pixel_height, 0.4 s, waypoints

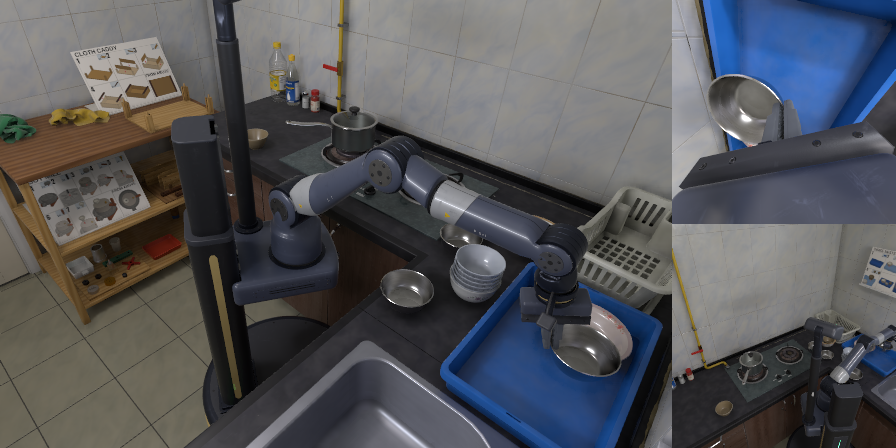R 429 670 547, 22 97 -5, -94 23 24, 4. Base. Camera 818, 1 59 81, 100 -2 0

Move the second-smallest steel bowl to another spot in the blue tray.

R536365138500526500496 B500500500
